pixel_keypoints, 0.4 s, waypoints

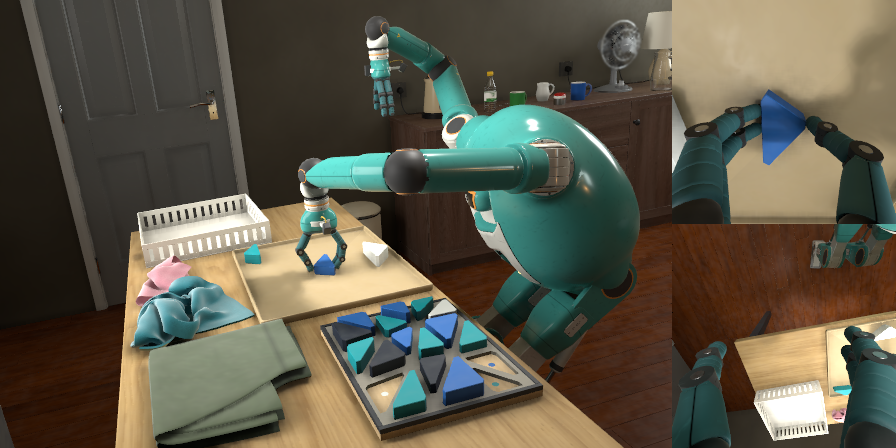R 143 -360 1814, 9 94 33, 16 31 -94, 126, tips 0 -75 146, 12 74 147, -12 74 147. L -32 99 1468, 9 94 33, -96 16 -20, 48, tips 0 33 146, 12 -32 147, -12 -32 146. Base. Camera 1361, -9 -94 -33

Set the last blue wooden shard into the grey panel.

R542267500i500500500m500500500 L482490500477560501495555499t500490498i500508499m500507499
